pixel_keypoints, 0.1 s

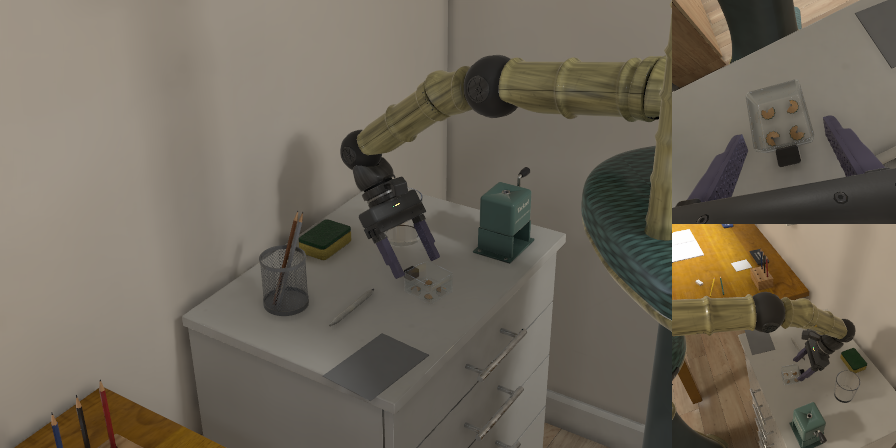R 143 69 1797, 44 90 -4, -77 35 -54, 77. Camera 986, -5 -87 -48

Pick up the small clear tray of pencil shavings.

R551483502600556500564585501
